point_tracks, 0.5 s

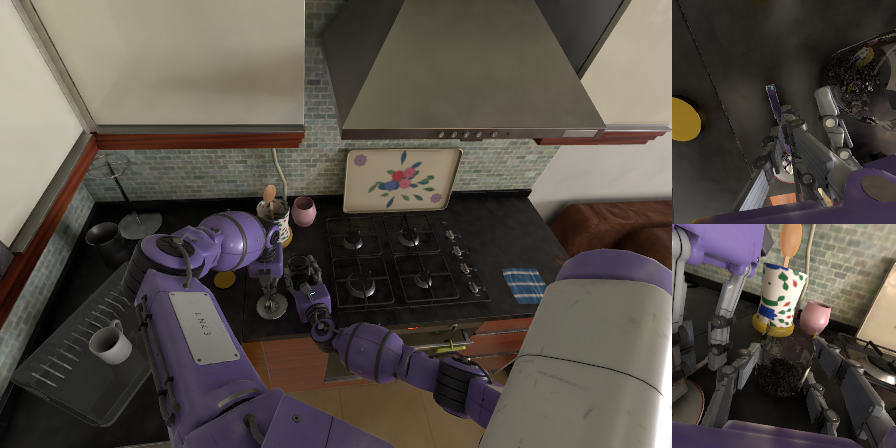R -113 146 1044, -36 -57 74, 93 -25 26, 68. L -202 193 1013, -7 70 71, 99 -3 13, 7. Camera 931, 8 -65 -75
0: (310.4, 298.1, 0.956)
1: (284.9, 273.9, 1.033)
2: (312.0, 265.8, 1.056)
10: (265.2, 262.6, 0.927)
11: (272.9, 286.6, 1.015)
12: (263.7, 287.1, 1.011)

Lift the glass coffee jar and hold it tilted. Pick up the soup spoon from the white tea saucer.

0: (313.3, 292.7, 0.934)
1: (291.3, 269.2, 1.022)
2: (314.5, 257.6, 1.024)
10: (265.3, 263.0, 0.929)
11: (275.4, 286.7, 1.017)
12: (261.2, 287.6, 1.012)
